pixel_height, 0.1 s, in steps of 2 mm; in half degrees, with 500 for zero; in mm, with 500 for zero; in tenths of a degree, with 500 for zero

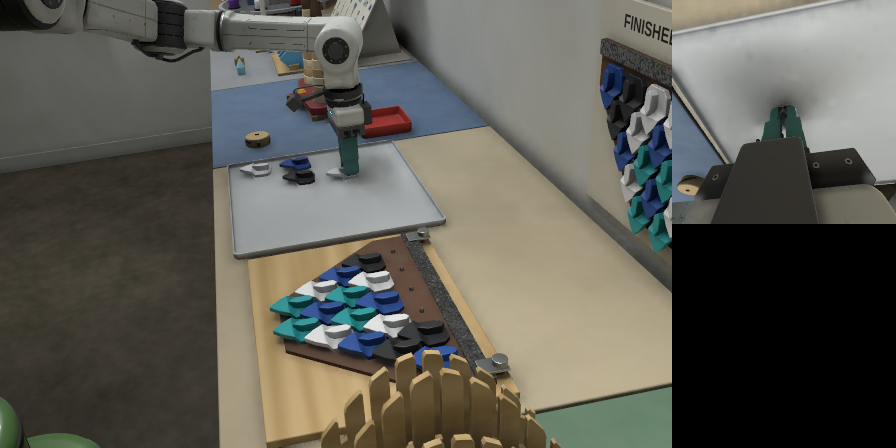R -23 511 1154, 0 100 0, 20 0 -98, 10. Base. Camera 1334, -5 48 88, 100 10 0

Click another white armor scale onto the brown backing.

R349164412500500500490
